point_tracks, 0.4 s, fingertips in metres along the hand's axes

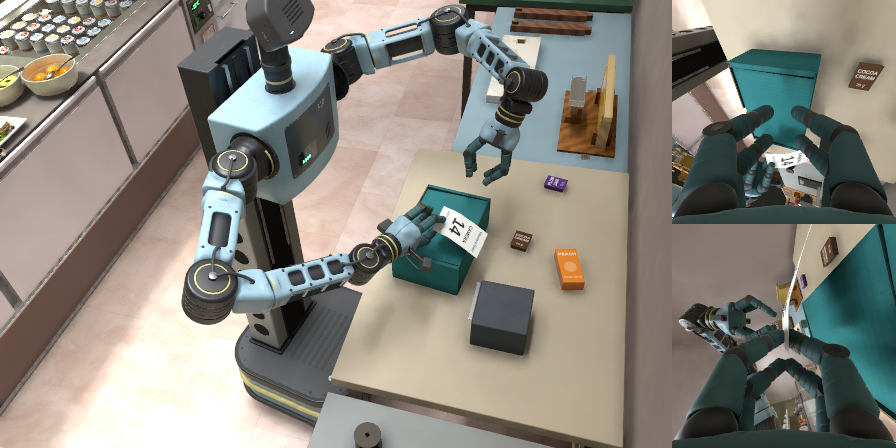R 210 -15 1378, 72 -43 54, -16 66 74, 0, tips 19 -5 131, 19 6 131, -19 7 130, -19 -4 130. L 325 -115 1442, -30 78 55, 88 45 -17, 17, tips 19 15 131, 19 -18 131, -19 -20 131, -19 20 131. Base. Camera 1937, -10 -71 -70
0: (395.2, 240.9, 1.313)
1: (434.0, 212.9, 1.370)
2: (431.5, 219.1, 1.385)
3 thumb: (0.019, -0.005, 0.131)
4 index: (0.019, 0.006, 0.131)
5 middle: (-0.019, 0.007, 0.130)
6 ring: (-0.019, -0.004, 0.130)
10: (503.1, 125.8, 1.376)
11: (487.1, 175.5, 1.438)
12: (472.0, 168.3, 1.445)
13 thumb: (0.019, 0.015, 0.131)
14 index: (0.019, -0.018, 0.131)
15 middle: (-0.019, -0.020, 0.131)
16 ring: (-0.019, 0.020, 0.131)
base: (0.000, 0.000, 0.000)

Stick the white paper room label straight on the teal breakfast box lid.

0: (389.5, 217.4, 1.354)
1: (425.8, 194.4, 1.421)
2: (421.5, 199.4, 1.436)
3 thumb: (0.019, 0.006, 0.125)
4 index: (0.019, -0.011, 0.122)
5 middle: (-0.019, -0.008, 0.124)
6 ring: (-0.019, 0.010, 0.123)
10: (498.2, 153.7, 1.331)
11: (477.7, 199.3, 1.405)
12: (467.9, 194.3, 1.407)
13 thumb: (0.019, 0.008, 0.131)
14 index: (0.019, -0.011, 0.131)
15 middle: (-0.019, -0.012, 0.131)
16 ring: (-0.019, 0.012, 0.131)
